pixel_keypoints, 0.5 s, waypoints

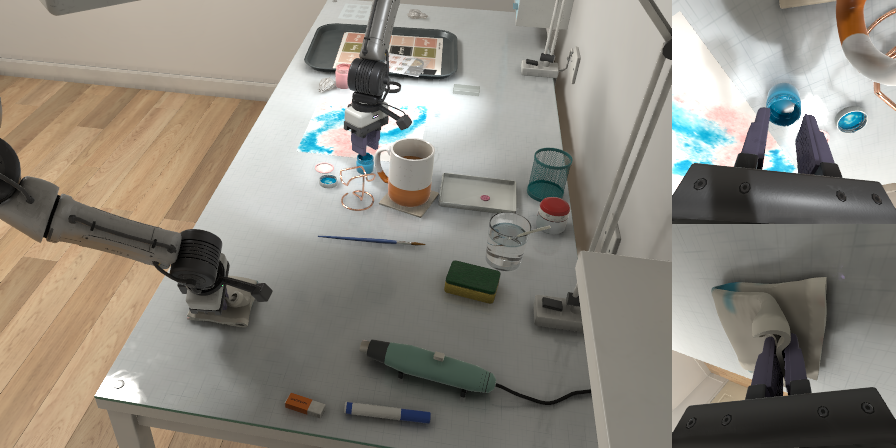R -216 137 1218, 3 48 88, -8 88 -47, 7. L 69 -185 1582, -1 79 61, -73 41 -55, 30. Base. Camera 889, 1 -79 -61

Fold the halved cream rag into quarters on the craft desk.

R367571501383588507377634494 L530312500516391494541372506 B500500500
